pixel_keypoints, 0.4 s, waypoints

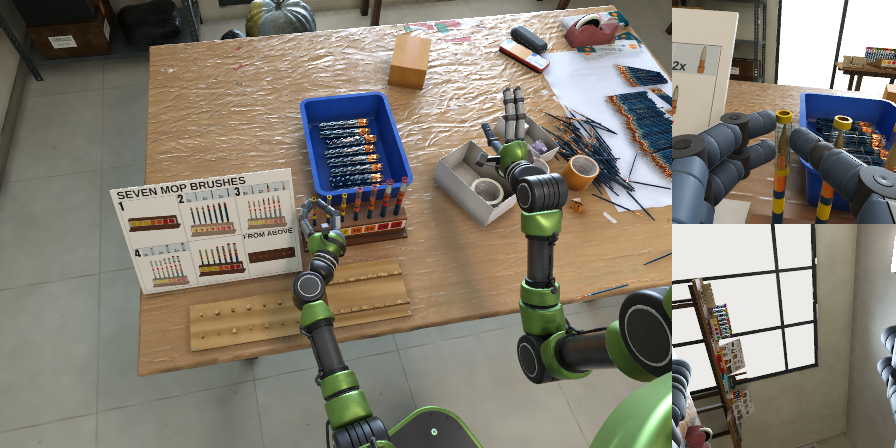R 369 -254 1050, -16 -95 27, 8 -28 -96, 126, tips 0 -75 146, 12 74 147, -12 74 147. L -52 -46 1160, -26 -83 50, 96 -20 18, 7, tips 0 12 146, 12 -13 146, -12 -12 147. Base. Camera 1912, 3 -52 -85

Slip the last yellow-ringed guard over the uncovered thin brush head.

R674404500648355500674306500t500500500i500500500m500500500 L490532500485470501472474500t500502500i500498500m500498500 B500500500
